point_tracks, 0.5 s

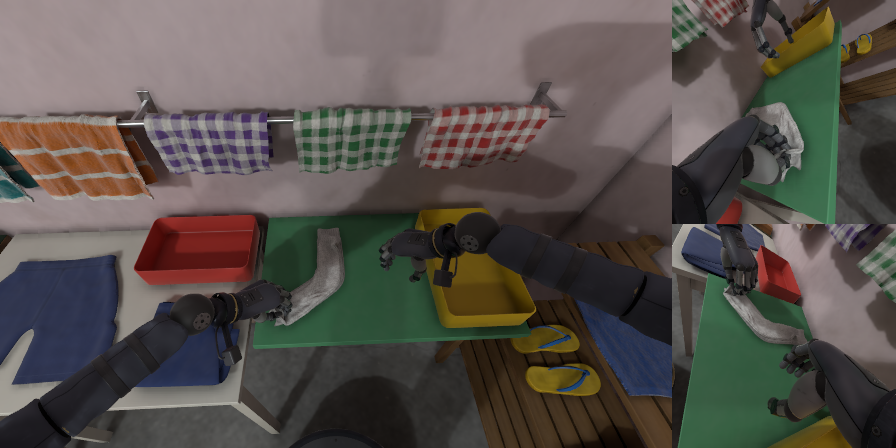R 148 109 707, 0 65 76, -84 -41 35, 47, tips 15 16 125, 21 78 125, 4 78 125, -12 78 122, -28 81 109. L -137 216 729, 16 54 83, -78 58 -23, 0, tips 17 -49 118, 21 -62 124, 5 -60 122, -12 -64 122, -28 -66 109. Base. Head 0 50. Camera 1534, 0 -64 -77
0: (408.9, 238.5, 0.615)
1: (412.9, 276.9, 0.695)
2: (386.1, 263.4, 0.718)
3: (0.015, 0.016, 0.125)
4: (0.021, 0.078, 0.125)
5: (0.004, 0.078, 0.125)
6: (-0.012, 0.078, 0.122)
7: (-0.028, 0.081, 0.109)
10: (259.1, 296.4, 0.630)
11: (274.0, 316.4, 0.727)
12: (280.9, 310.9, 0.731)
13: (0.017, -0.049, 0.118)
14: (0.021, -0.062, 0.124)
15: (0.005, -0.060, 0.122)
16: (-0.012, -0.064, 0.122)
17: (-0.028, -0.066, 0.109)
base: (0.000, 0.000, 0.000)
head: (0.000, 0.874)

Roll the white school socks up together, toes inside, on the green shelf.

0: (408.9, 238.4, 0.615)
1: (412.9, 276.9, 0.695)
2: (386.1, 263.4, 0.719)
5: (0.004, 0.079, 0.125)
6: (-0.012, 0.079, 0.122)
7: (-0.028, 0.080, 0.109)
10: (259.9, 296.1, 0.631)
11: (275.6, 315.4, 0.729)
12: (282.4, 309.9, 0.733)
13: (0.017, -0.055, 0.117)
14: (0.020, -0.052, 0.121)
15: (0.004, -0.058, 0.123)
16: (-0.012, -0.059, 0.122)
17: (-0.028, -0.061, 0.109)
head: (0.002, 0.874)
